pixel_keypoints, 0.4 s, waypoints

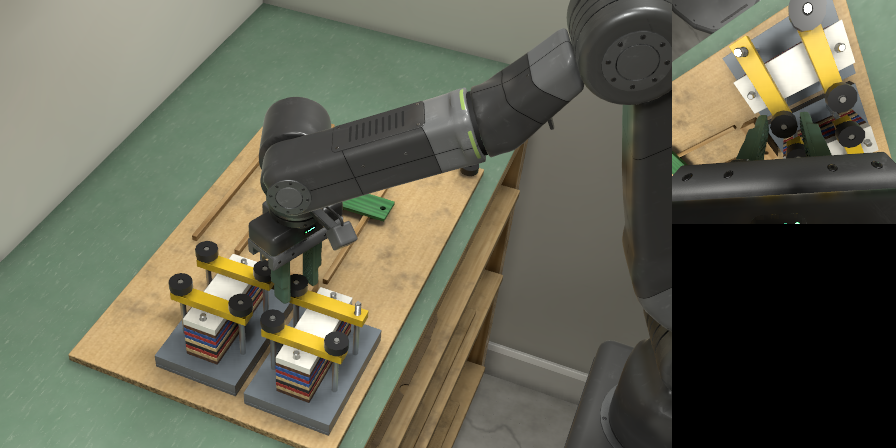R -49 74 1242, -2 74 67, -73 44 -52, 36. Base. Camera 1008, 3 -75 -66

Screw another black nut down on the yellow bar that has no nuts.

R460480500464573499455602501 B500500500
